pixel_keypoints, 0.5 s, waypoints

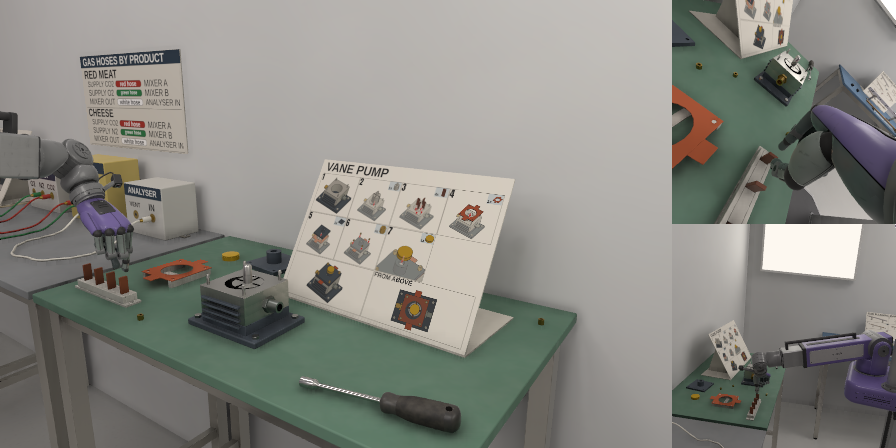R -427 80 1056, 1 97 25, 81 14 -58, 2, tips 15 32 121, 16 62 122, 6 36 86, -8 31 78, -18 32 70. Base. Camera 1235, -1 -97 -25

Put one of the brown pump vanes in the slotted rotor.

R280487503283573505291577502t500498501i500503501m500501501r500501500l500501500 B500500500
